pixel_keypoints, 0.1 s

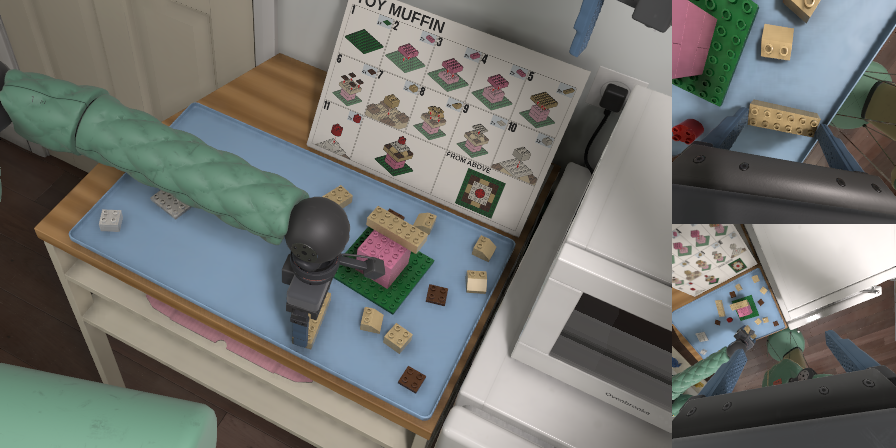R 290 -150 759, -5 61 79, 79 52 -34, 110. L -36 134 1209, -5 60 80, -31 75 -59, 96. Camera 1079, 5 -60 -79

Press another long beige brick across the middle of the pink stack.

R846123500 L478563500465667505485591496
